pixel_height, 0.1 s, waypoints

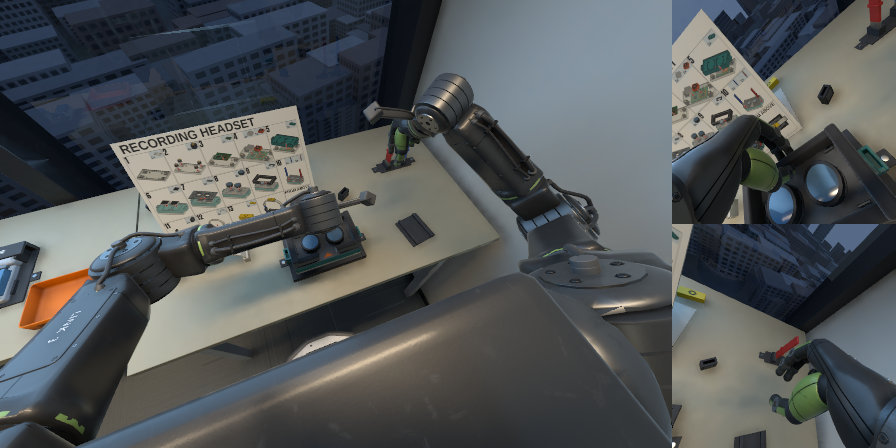R 146 411 454, 0 100 0, -1 0 100, 26, tips 15 26 124, 24 68 125, 7 67 125, -10 40 66, -21 39 59. L -49 540 341, -1 100 0, 34 0 -94, 9, tips 15 -35 124, 23 -59 125, 6 -59 125, -10 -43 56, -22 -41 51. Base. Head -20 58. Camera 622, 0 85 53, 100 0 0

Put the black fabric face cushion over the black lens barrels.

R395154211500499501501t500500500i500500500m500500500r500500500l500500500 L317222079500499501491t502483494i499509497m499509496r500500500l501501501 B500500500 E503496
